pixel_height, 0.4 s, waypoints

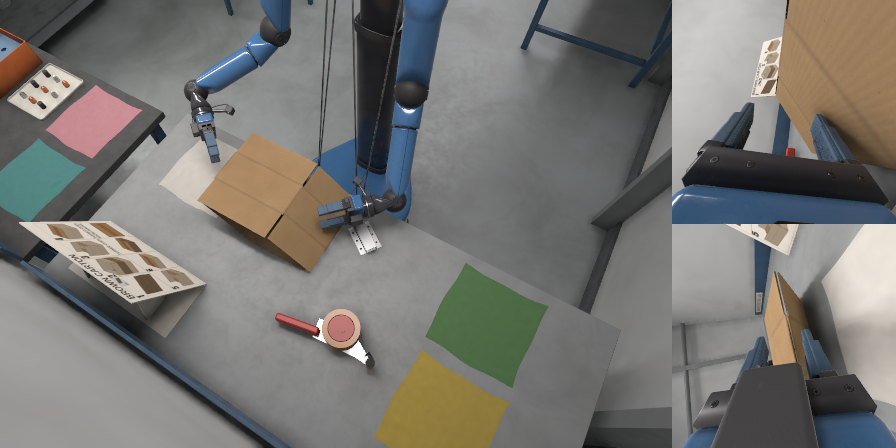R -439 1096 771, 29 31 -91, -27 93 24, 50. L -95 1138 563, -97 0 -24, 0 100 0, 80. Base. Camera 1239, -4 90 43, 100 5 0

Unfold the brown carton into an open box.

R227164123493496502500 L323217099
